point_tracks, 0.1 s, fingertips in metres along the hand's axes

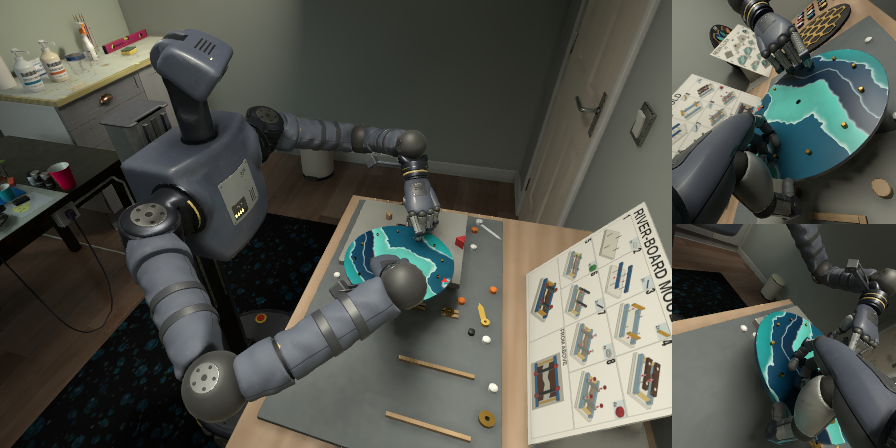R 95 145 811, 7 65 75, -7 -75 66, 28, tips 17 17 107, 16 77 108, 6 44 74, -10 40 66, -21 39 60. L 192 28 940, 9 86 50, -5 -50 87, 27, tips 16 -18 107, 16 -76 107, 6 -44 74, -10 -40 66, -21 -39 59. Base. Camera 742, -5 -77 -64
0: (381.2, 258.6, 0.720)
1: (381.5, 301.6, 0.795)
2: (378.1, 281.9, 0.827)
3 thumb: (0.017, 0.017, 0.107)
4 index: (0.016, 0.077, 0.108)
5 middle: (0.006, 0.044, 0.074)
6 ring: (-0.010, 0.040, 0.066)
7 little: (-0.021, 0.039, 0.060)
10: (413.6, 190.5, 0.880)
11: (411.0, 229.6, 0.960)
12: (415.3, 239.7, 0.919)
13 thumb: (0.016, -0.018, 0.107)
14 index: (0.016, -0.076, 0.107)
15 middle: (0.006, -0.044, 0.074)
16 ring: (-0.010, -0.040, 0.066)
17 little: (-0.021, -0.039, 0.059)
base: (0.000, 0.000, 0.000)

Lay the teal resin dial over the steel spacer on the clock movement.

0: (389.4, 241.8, 0.746)
1: (388.7, 284.2, 0.822)
2: (383.9, 267.2, 0.851)
3 thumb: (0.013, 0.020, 0.105)
6 ring: (-0.010, 0.040, 0.065)
10: (412.1, 179.9, 0.905)
11: (409.3, 219.2, 0.984)
12: (414.5, 227.7, 0.946)
13 thumb: (0.018, -0.021, 0.104)
